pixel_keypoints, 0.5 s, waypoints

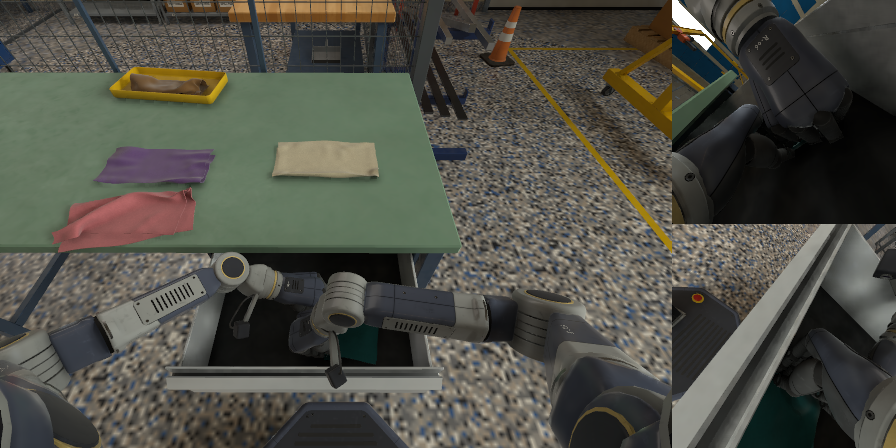R -33 273 642, 29 59 75, -96 18 23, 0, tips 14 34 125, 21 48 125, 4 50 126, -13 47 122, -28 49 109. L -34 203 693, 33 58 75, -94 20 26, 0, tips 15 -36 126, 21 -50 126, 4 -48 126, -13 -47 122, -27 -49 109. Base. Head 0 52. Camera 1373, 0 -61 -79

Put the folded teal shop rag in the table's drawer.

R462662500497686492470689508t501484499i500528500m500524499r499528500l500528500 L463597501473631508497627492t500520499i500474500m500474499r501475500l499474500 B500500500
